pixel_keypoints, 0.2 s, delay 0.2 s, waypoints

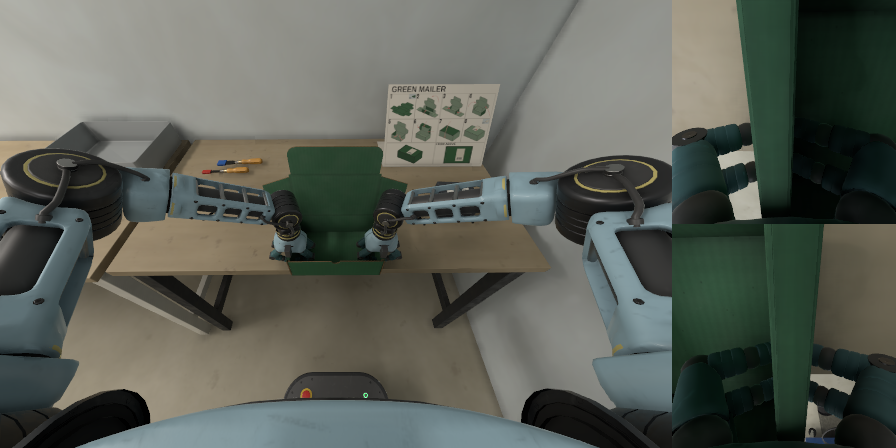R 117 98 671, -2 59 80, 100 1 2, 4, tips 19 -6 108, 19 14 107, -19 14 108, -19 -6 108. L -125 100 672, -5 59 80, 100 3 4, 5, tips 19 11 107, 19 -10 107, -19 -10 107, -19 12 107. Base. Head 0 52. Camera 603, 0 -62 -79

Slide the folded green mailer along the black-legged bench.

R545513506536546504541546504t500504497i500493496m500494495r500509493 L453514508461547506455547507t500497498i500505496m500504497r500495496 B575500501
